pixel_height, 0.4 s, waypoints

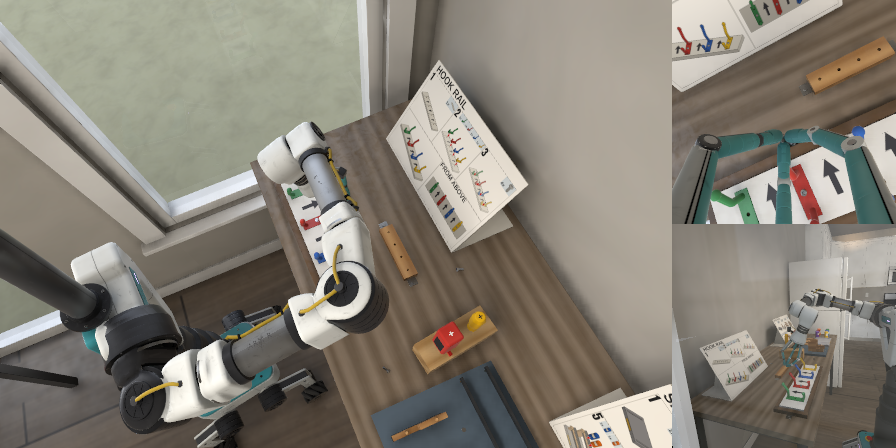R -69 1040 561, 40 90 16, -49 36 -80, 4, tips 0 -9 200, 7 4 200, -7 4 199. Base. Camera 1176, -8 90 42, 100 9 0

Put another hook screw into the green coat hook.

R305172143536547490496t500505499i495496498m504496498 B500500500
